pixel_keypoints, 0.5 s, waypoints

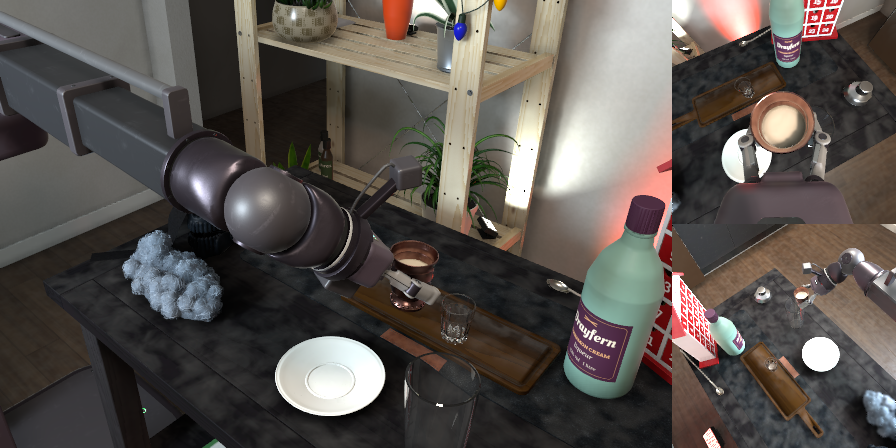R 83 58 647, 73 36 59, 39 49 -78, 42. Camera 1552, 0 -86 -52

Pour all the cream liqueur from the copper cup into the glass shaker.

R509588435563647447590696456
